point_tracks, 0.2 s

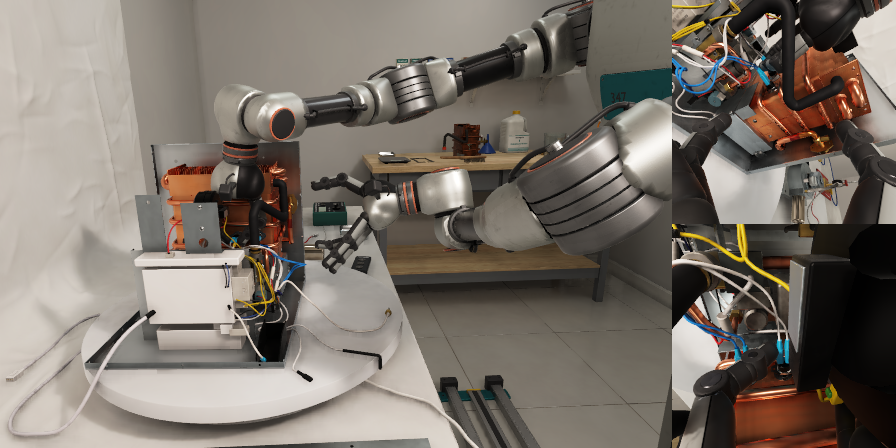R -188 24 823, -15 91 38, -99 -12 -9, 9, tips 0 -14 144, 23 78 145, 0 12 146, -23 84 143. L -27 -18 830, -96 17 24, -7 -93 36, 100, tips 0 60 145, 23 -103 129, 0 -58 147, -23 -102 130. Base. Camera 475, -3 -97 -26
0: (237.8, 174.3, 0.778)
1: (241.2, 237.0, 0.825)
2: (225.6, 235.2, 0.822)
3: (0.000, -0.014, 0.144)
4: (0.023, 0.078, 0.145)
5: (0.000, 0.012, 0.146)
6: (-0.023, 0.084, 0.143)
10: (383.7, 201.7, 0.802)
11: (318.6, 184.2, 0.852)
12: (322.6, 243.5, 0.809)
13: (0.000, 0.060, 0.145)
14: (0.023, -0.103, 0.129)
15: (0.000, -0.058, 0.147)
16: (-0.023, -0.102, 0.130)
base: (0.000, 0.000, 0.000)

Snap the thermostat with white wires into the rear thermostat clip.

0: (238.0, 174.8, 0.777)
1: (239.2, 236.8, 0.825)
2: (228.3, 235.5, 0.824)
3: (0.000, 0.013, 0.129)
5: (0.000, -0.027, 0.120)
6: (-0.023, 0.089, 0.139)
10: (383.7, 201.7, 0.802)
11: (318.6, 184.3, 0.852)
12: (322.6, 243.4, 0.809)
16: (-0.023, -0.103, 0.129)
